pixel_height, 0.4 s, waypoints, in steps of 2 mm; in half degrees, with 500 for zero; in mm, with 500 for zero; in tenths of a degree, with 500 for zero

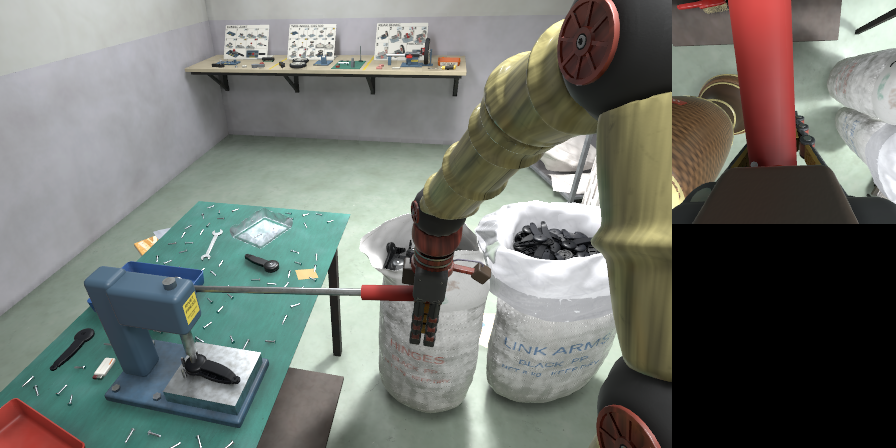R 141 605 577, -1 100 7, 23 -6 97, 17. Base. Camera 1532, -2 53 85, 100 4 0

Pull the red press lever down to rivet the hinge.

R423334460500500500500 B500500500
